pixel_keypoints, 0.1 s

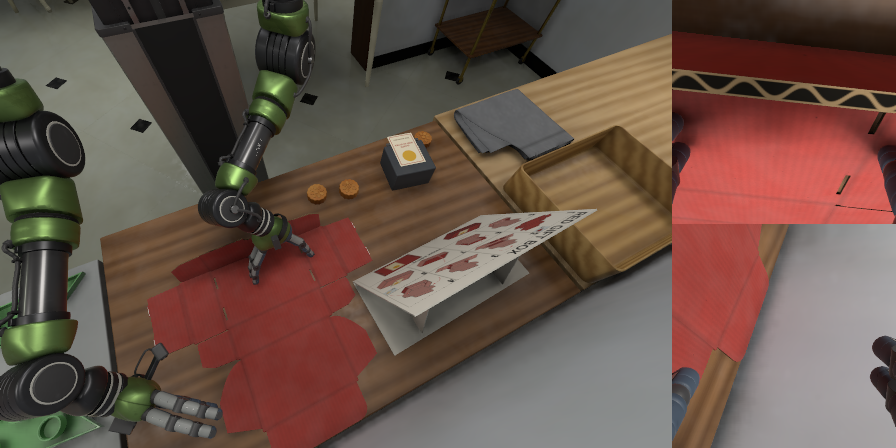R -214 321 507, 91 36 22, 36 -37 -86, 121, tips 0 -70 146, 12 69 147, -12 69 147. L -134 101 755, 9 70 71, 90 -36 25, 126, tips 0 76 145, 12 -76 145, -12 -74 147. Base. Camera 736, 3 -47 -88

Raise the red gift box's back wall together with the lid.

R287760512364776507357797497t500495500i500504500m500504500 L436513520471546516420576521t500477507i500522507 B500500500
